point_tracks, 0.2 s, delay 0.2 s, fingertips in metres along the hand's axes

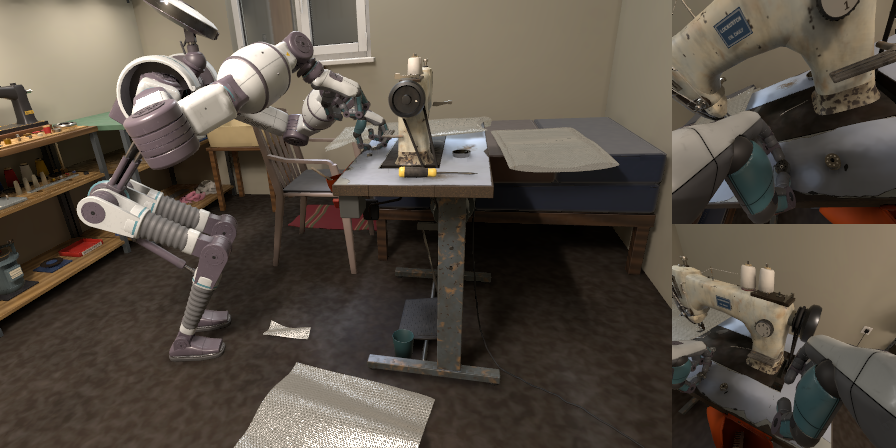R 35 -306 1293, 14 72 67, 98 0 -20, 13, tips 24 34 133, 26 82 135, 8 54 93. L 137 -267 1570, 12 95 30, -99 13 -4, 9, tips 24 -37 133, 27 -76 135, 9 -55 79. Base. Camera 1132, -8 -92 -39
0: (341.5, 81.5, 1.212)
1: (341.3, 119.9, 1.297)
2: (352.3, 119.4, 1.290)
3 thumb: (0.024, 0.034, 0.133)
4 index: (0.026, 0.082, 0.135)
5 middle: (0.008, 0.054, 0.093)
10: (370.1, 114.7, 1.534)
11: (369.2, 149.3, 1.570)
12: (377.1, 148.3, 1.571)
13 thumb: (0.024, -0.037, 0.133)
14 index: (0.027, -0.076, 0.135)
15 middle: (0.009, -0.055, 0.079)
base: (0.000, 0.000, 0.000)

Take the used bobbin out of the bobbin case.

0: (341.5, 81.5, 1.212)
1: (341.2, 119.9, 1.297)
2: (352.3, 119.4, 1.290)
10: (370.2, 114.7, 1.534)
11: (369.0, 149.3, 1.570)
12: (377.4, 148.3, 1.571)
13 thumb: (0.024, -0.036, 0.133)
14 index: (0.026, -0.077, 0.135)
